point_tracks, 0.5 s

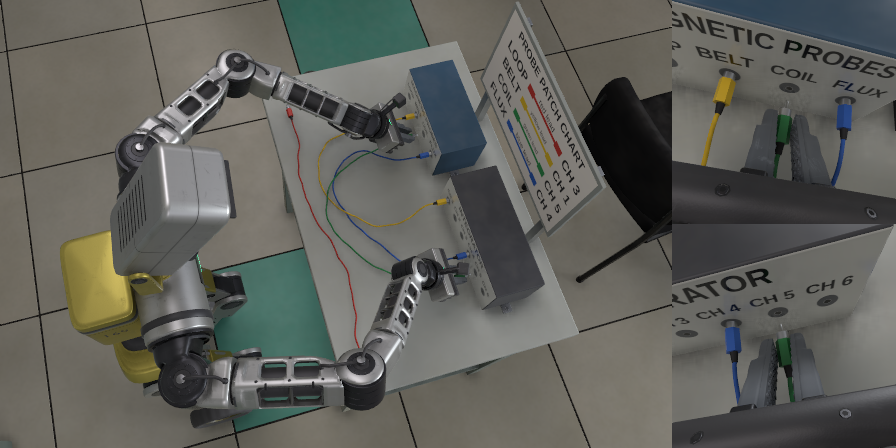R 289 121 1439, 65 9 76, 26 91 -33, 14. L 182 -226 1563, 66 7 75, 28 90 -33, 14. Base. Camera 1444, 5 -35 -94
0: (431.2, 273.7, 1.348)
1: (456.1, 268.2, 1.444)
2: (460.8, 281.6, 1.433)
10: (378.1, 125.3, 1.473)
11: (408.8, 139.9, 1.558)
12: (404.6, 128.5, 1.569)
base: (0.000, 0.000, 0.000)

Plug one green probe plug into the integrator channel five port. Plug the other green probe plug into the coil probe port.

0: (440.8, 271.3, 1.355)
1: (466.2, 268.5, 1.448)
2: (469.0, 276.4, 1.442)
10: (387.5, 123.8, 1.480)
11: (416.7, 136.1, 1.567)
12: (414.2, 129.4, 1.573)
